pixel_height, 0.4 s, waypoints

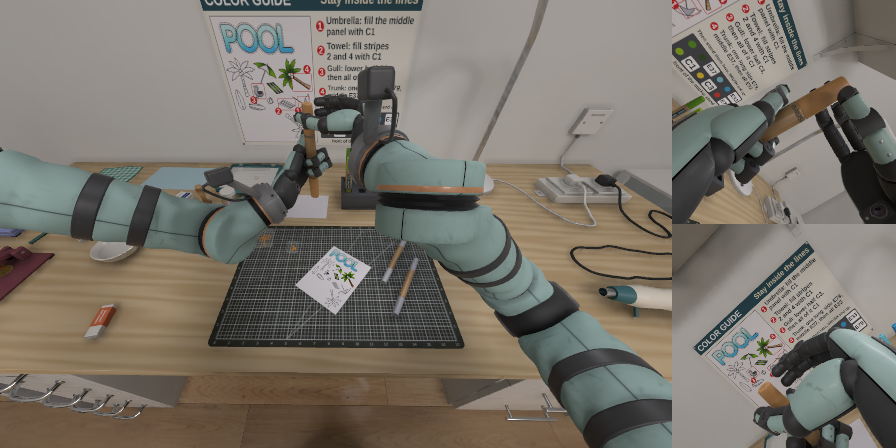R -31 99 316, -86 1 51, 51 -1 86, 32, tips 13 17 104, 20 61 105, 5 62 106. L 8 156 311, 94 -35 -3, -4 -4 -100, 0, tips 55 -80 66, 19 -39 47, 4 -38 44. Base. Head 0 23. Camera 431, 0 69 72, 100 0 0

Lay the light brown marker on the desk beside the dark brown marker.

R312108336500500500501t500500500i501500500 L341150281500500500500t500500501i500497498m500495499 B500500500 E503502
